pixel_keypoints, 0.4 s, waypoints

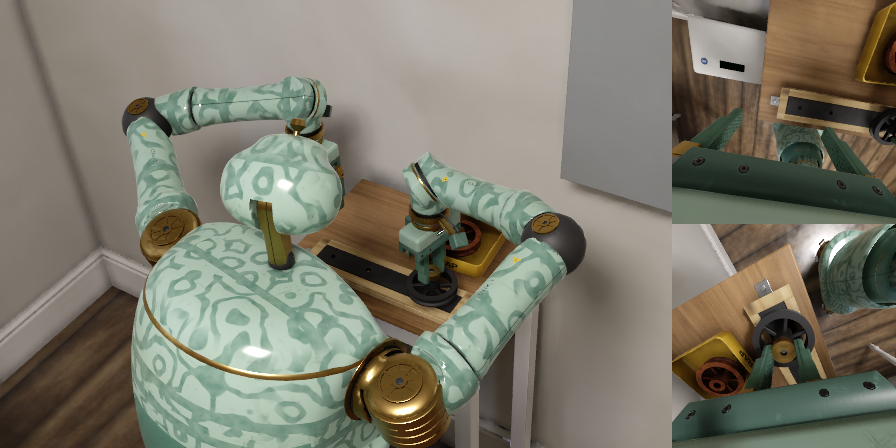R 170 84 1745, 8 75 65, -72 50 -49, 29. L -43 -58 1832, 9 76 64, 80 33 -50, 110. Base. Camera 1294, -9 -76 -65

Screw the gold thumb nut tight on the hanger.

R592493499599569492588569507 L470375500504469500451436500 B500500500
